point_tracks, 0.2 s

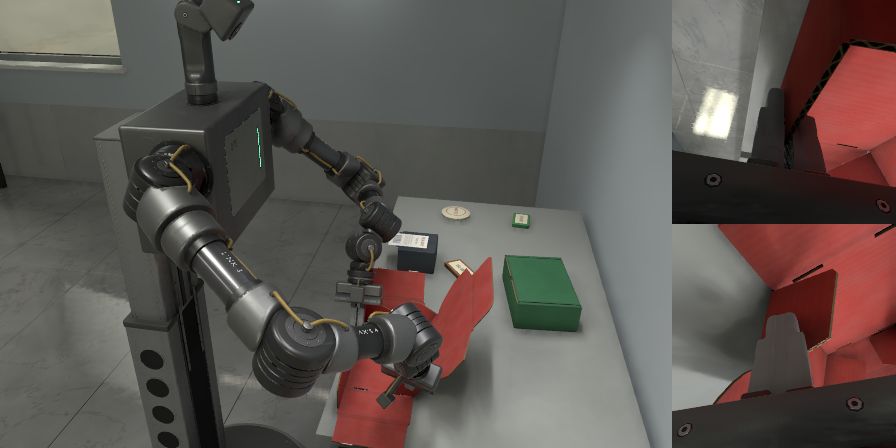R 156 334 1223, 9 51 86, -89 -33 30, 0. L 49 265 1419, -9 100 -5, 98 8 -19, 3. Base. Camera 935, -2 -89 -46
0: (410.7, 365.2, 1.120)
1: (414.2, 384.4, 1.220)
2: (405.2, 380.5, 1.226)
10: (359.4, 282.6, 1.425)
11: (359.7, 332.5, 1.417)
12: (350.5, 331.5, 1.421)
base: (0.000, 0.000, 0.000)

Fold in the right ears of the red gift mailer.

0: (408.3, 342.5, 1.163)
1: (414.6, 370.8, 1.251)
2: (405.3, 369.1, 1.256)
10: (359.7, 282.5, 1.424)
11: (359.4, 332.3, 1.418)
12: (351.3, 331.4, 1.421)
